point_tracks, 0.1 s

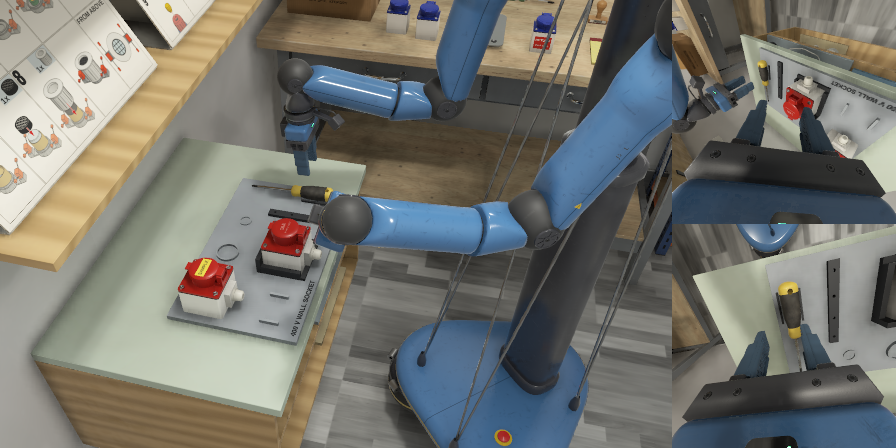R -67 -141 1472, 8 73 68, -26 67 -69, 46. L -12 -2 1180, -13 2 99, -33 94 -6, 47. Base. Camera 1025, -1 -72 -69
0: (300.1, 118.0, 1.391)
1: (310.0, 153.2, 1.495)
2: (301.9, 170.5, 1.450)
10: (337.2, 220.6, 1.061)
11: (322.5, 239.2, 1.178)
12: (334.5, 205.1, 1.183)
base: (0.000, 0.000, 0.000)

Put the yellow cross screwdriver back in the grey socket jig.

done
